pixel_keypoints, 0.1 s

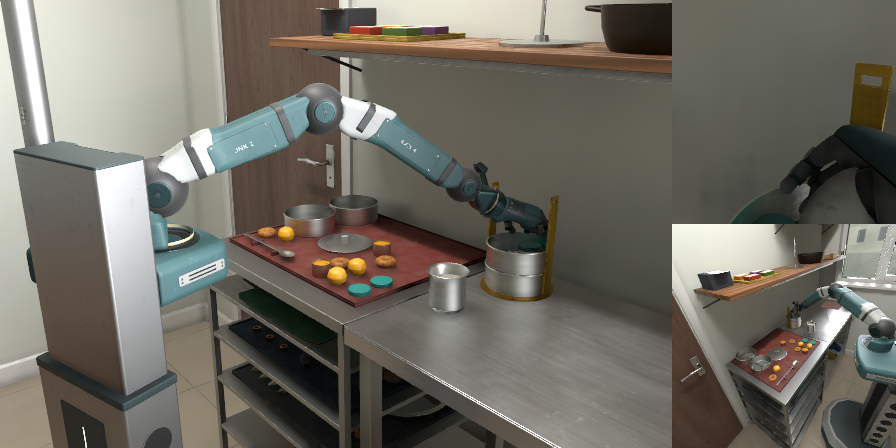R 445 17 1515, 34 48 81, 89 13 -45, 39, tips 15 10 124, 15 84 125, 6 44 74. Base. Camera 636, -2 -95 -32

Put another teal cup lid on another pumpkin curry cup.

R672463496662505495691509494t500498500i500502500m500500500 B500500500
